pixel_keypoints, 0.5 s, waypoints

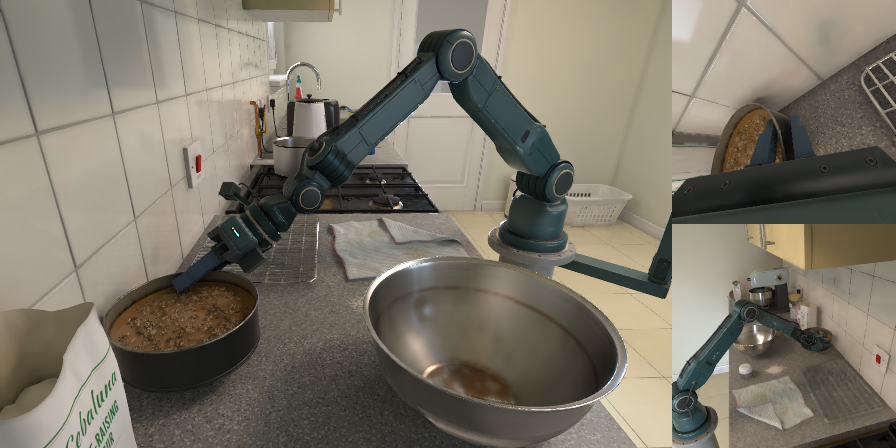R -220 87 579, -78 62 -12, 0 19 98, 19. Camera 376, 0 -92 -39

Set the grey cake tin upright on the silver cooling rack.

R449451663391505713396508674
